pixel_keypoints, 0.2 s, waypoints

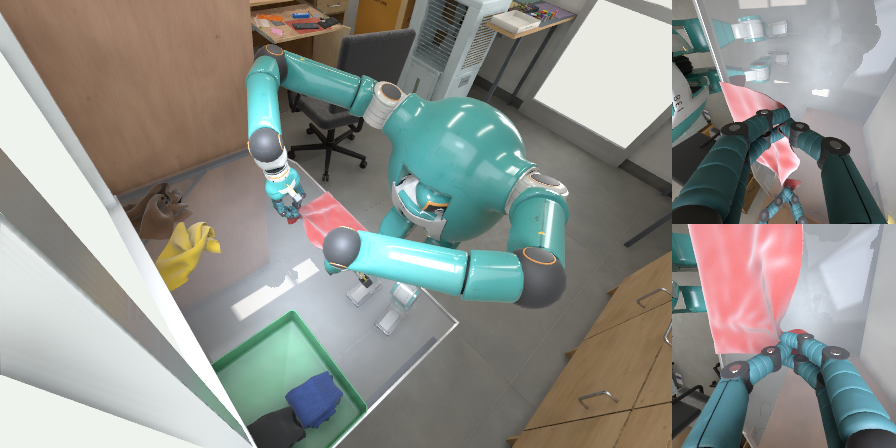R -114 -38 874, 15 55 82, -76 60 -26, 0, tips 0 0 144, 12 4 146, -12 -1 144. L 18 93 791, 2 22 97, -78 61 -12, 0, tips 0 3 145, 12 -2 146, -12 -5 147. Base. Camera 1574, 12 -61 -78

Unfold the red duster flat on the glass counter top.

R437442497453481499446489495t500520487i500482491m500488493 L497555497494566497500559497t500478486i500517490m500520489 B500500500
